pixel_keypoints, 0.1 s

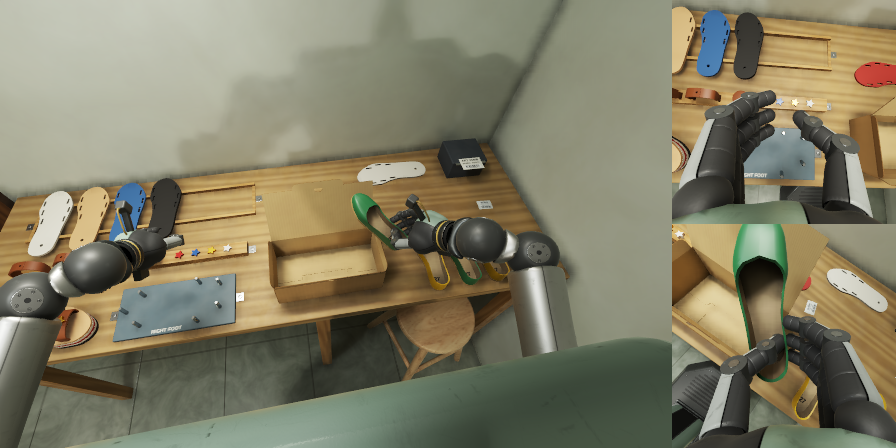R 146 14 748, -41 -6 91, 67 -69 26, 0, tips 0 -7 144, 23 7 146, 0 8 146, -23 7 146. L -385 36 713, -10 -13 99, 99 -13 8, 20, tips 0 20 145, 23 -18 147, 0 -18 147, -23 -18 147. Base. Head -10 56. Camera 1630, 0 -56 -83

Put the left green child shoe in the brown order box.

R586517495548518494552508494t500520488i500489495m500489495r500489496 L300540499338521500317524499t500500499i500500500m500500500r500500500 B500500500
